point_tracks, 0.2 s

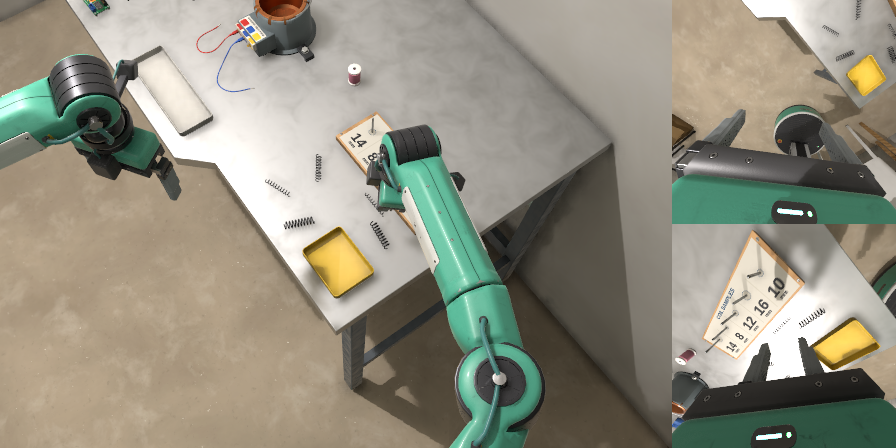R 87 -56 1159, -11 25 96, -8 96 -26, 42. L -295 -68 962, 2 42 91, 93 32 -17, 110. Camera 1131, -2 -42 -91
0: (397.1, 170.0, 1.044)
1: (384.4, 175.5, 1.167)
2: (382.4, 208.3, 1.151)
10: (110.0, 133.5, 0.854)
11: (176.0, 191.0, 0.951)
12: (99.2, 164.6, 0.974)

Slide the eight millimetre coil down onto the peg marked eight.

0: (395.2, 173.0, 1.060)
1: (387.7, 178.6, 1.184)
2: (375.1, 208.1, 1.168)
10: (110.0, 133.7, 0.854)
11: (176.1, 191.2, 0.951)
12: (99.2, 164.7, 0.974)
